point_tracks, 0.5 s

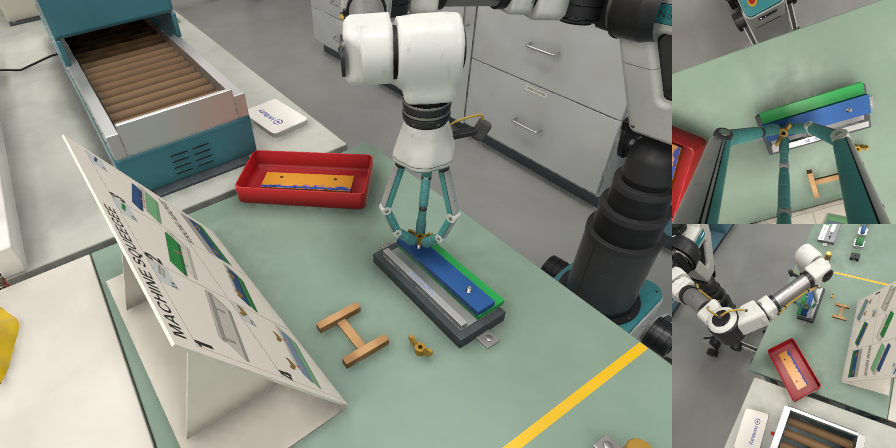R 127 20 748, 7 75 66, -26 65 -71, 10, tips 0 -13 199, 10 5 199, -8 5 199. Camera 1427, -7 -75 -66
0: (421.7, 171.5, 0.669)
1: (419.4, 229.4, 0.759)
2: (416.7, 242.3, 0.737)
3: (0.000, -0.013, 0.199)
4: (0.010, 0.005, 0.199)
5: (-0.008, 0.005, 0.199)

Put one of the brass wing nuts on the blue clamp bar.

0: (421.8, 174.2, 0.672)
1: (419.1, 233.5, 0.758)
2: (417.2, 242.2, 0.744)
3: (0.000, -0.003, 0.196)
4: (-0.002, -0.005, 0.193)
5: (0.002, -0.001, 0.195)
